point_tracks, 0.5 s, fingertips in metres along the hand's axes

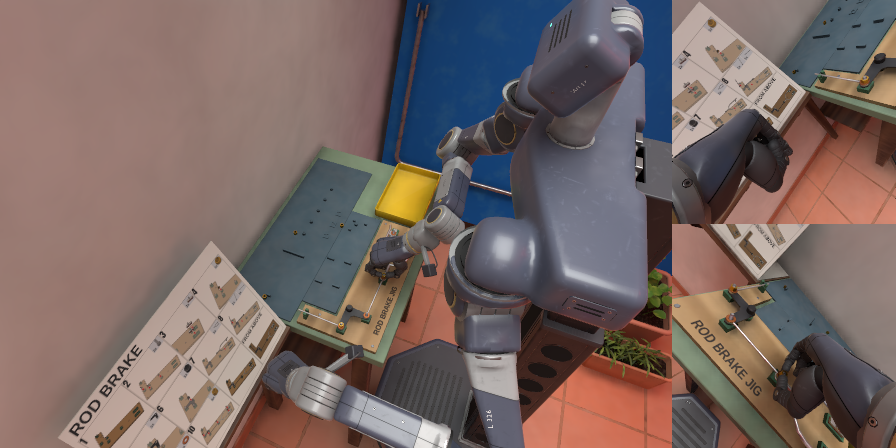R 120 134 1169, -3 64 77, -99 -10 5, 0, tips 19 35 106, 19 55 108, 7 44 69, -10 41 62, -22 41 56. L -86 333 950, 1 65 76, 66 57 -49, 0, tips 21 -44 80, 18 -47 124, 6 -44 74, -10 -40 66, -22 -39 60. Base. Camera 1005, 0 -65 -76
0: (387.4, 247.2, 1.076)
1: (385.7, 275.6, 1.168)
2: (377.9, 274.8, 1.169)
3 thumb: (0.019, 0.035, 0.106)
4 index: (0.019, 0.055, 0.108)
5 middle: (0.007, 0.044, 0.069)
6 ring: (-0.010, 0.041, 0.062)
7 little: (-0.022, 0.041, 0.056)
10: (289.0, 358.4, 0.859)
11: (296.9, 386.5, 0.945)
12: (291.0, 379.4, 0.955)
13 thumb: (0.021, -0.044, 0.080)
14 index: (0.018, -0.047, 0.124)
15 middle: (0.006, -0.044, 0.074)
16 ring: (-0.010, -0.040, 0.066)
17 little: (-0.022, -0.039, 0.060)
base: (0.000, 0.000, 0.000)

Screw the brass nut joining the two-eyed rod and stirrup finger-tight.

0: (387.5, 247.3, 1.076)
1: (386.7, 275.8, 1.168)
2: (377.1, 274.8, 1.169)
3 thumb: (0.013, 0.033, 0.106)
4 index: (0.024, 0.059, 0.108)
5 middle: (0.007, 0.044, 0.068)
7 little: (-0.021, 0.041, 0.056)
10: (289.0, 358.4, 0.859)
11: (296.9, 386.5, 0.945)
12: (290.9, 379.3, 0.955)
14 index: (0.018, -0.048, 0.125)
